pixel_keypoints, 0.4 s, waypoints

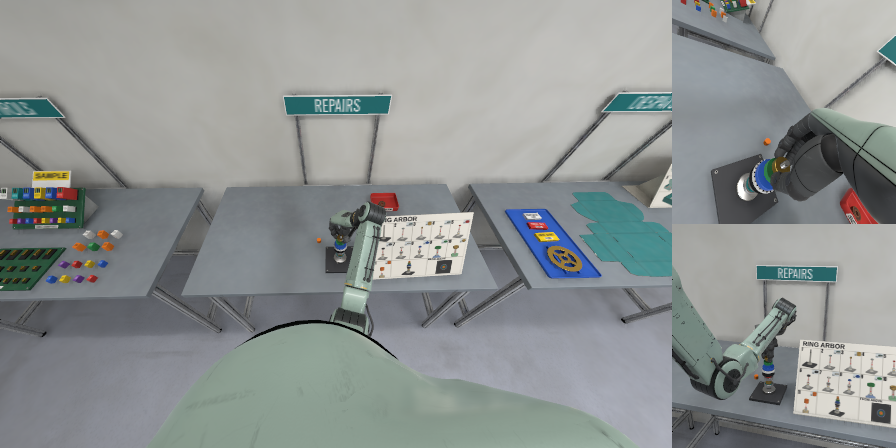R 19 55 937, 0 64 77, -65 -59 48, 20, tips 19 35 149, 31 74 150, 8 75 150, -13 49 71. Base. Head -18 51. Camera 954, 0 -63 -78

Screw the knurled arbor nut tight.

R504490499504521502503515498t502515496i499494498m499490496r500501497 B500500500
